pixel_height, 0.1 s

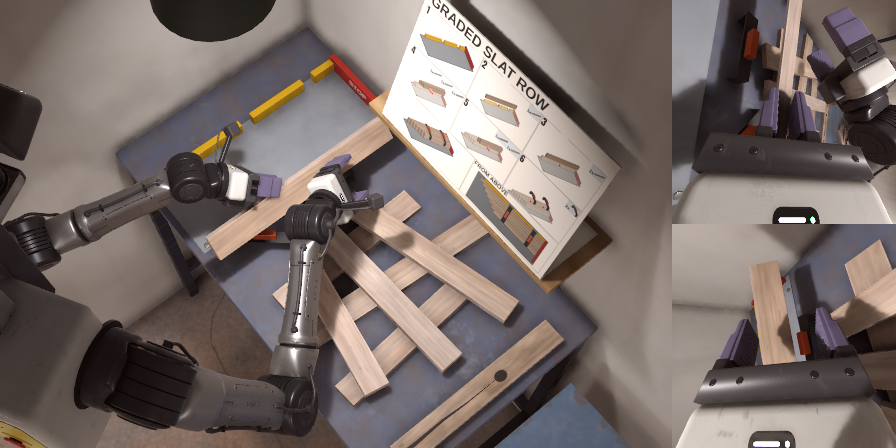R -22 1634 861, 41 47 78, 40 68 -62, 72. L -174 1637 849, 86 48 14, 47 -67 -58, 17. Camera 1800, -3 91 42, 100 3 0

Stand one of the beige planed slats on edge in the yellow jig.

R359184162491514500500 L269179162508500505491
